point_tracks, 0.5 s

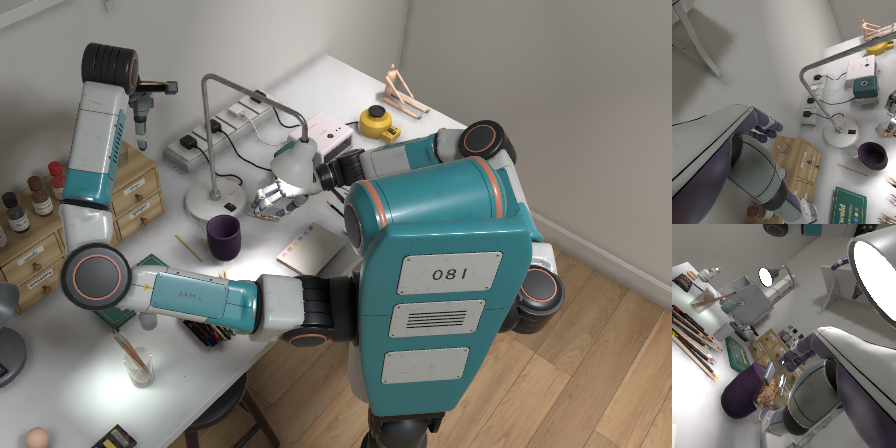R -154 -32 1568, -71 54 46, -63 -18 -76, 58, tips 15 10 122, 24 82 123, 7 83 123, -8 28 65, -17 31 57. L -353 -187 1260, -6 67 74, 11 74 -66, 93, tips 15 10 122, 21 -103 119, 4 -105 123, -13 -106 119, -28 -101 98. Camera 1277, 6 -67 -74
0: (303.6, 179.2, 1.514)
1: (279.6, 212.2, 1.598)
2: (255.7, 205.7, 1.539)
3: (0.015, 0.010, 0.122)
4: (0.024, 0.082, 0.123)
5: (0.007, 0.083, 0.123)
6: (-0.008, 0.028, 0.065)
7: (-0.017, 0.031, 0.057)
10: (133.4, 67.0, 1.172)
11: (141.3, 141.9, 1.223)
12: (146.2, 102.6, 1.298)
13: (0.015, 0.010, 0.122)
14: (0.021, -0.103, 0.119)
15: (0.004, -0.105, 0.123)
16: (-0.013, -0.106, 0.119)
17: (-0.028, -0.101, 0.098)

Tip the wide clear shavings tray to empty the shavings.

0: (275.8, 172.9, 1.500)
1: (249.4, 218.6, 1.538)
2: (231.8, 208.8, 1.487)
3: (0.015, 0.028, 0.119)
4: (0.023, 0.075, 0.123)
5: (0.006, 0.071, 0.121)
6: (-0.008, 0.028, 0.064)
10: (133.3, 67.2, 1.171)
11: (141.2, 142.0, 1.222)
12: (146.1, 102.7, 1.298)
